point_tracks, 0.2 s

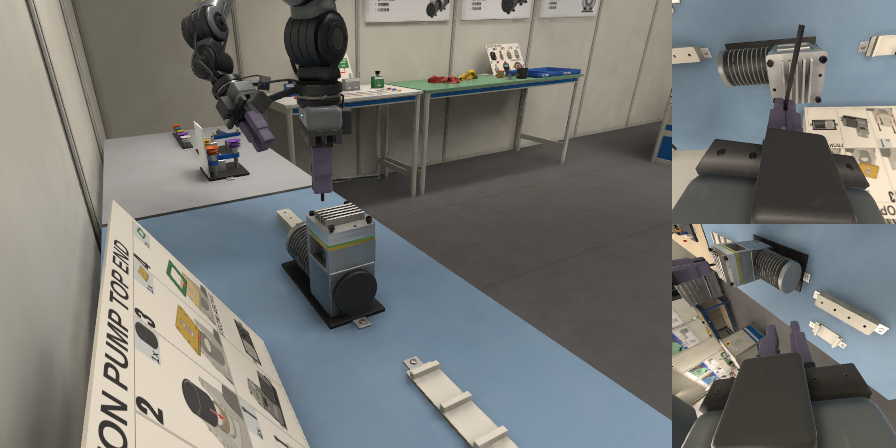R -152 -173 888, 55 82 -14, -50 46 73, 20. L -22 -63 665, 2 91 42, 20 40 -89, 4. Base. Camera 434, -3 -91 -42
0: (232.7, 95.6, 0.905)
1: (266.1, 134.5, 0.874)
2: (258.9, 146.0, 0.902)
10: (317.9, 104.3, 0.615)
11: (322.4, 185.4, 0.654)
12: (319.7, 180.4, 0.676)
base: (0.000, 0.000, 0.000)

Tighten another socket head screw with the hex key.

0: (232.7, 95.6, 0.905)
1: (266.1, 134.5, 0.873)
2: (258.8, 145.9, 0.902)
10: (326.9, 105.4, 0.610)
11: (334.2, 185.9, 0.653)
12: (326.2, 182.8, 0.668)
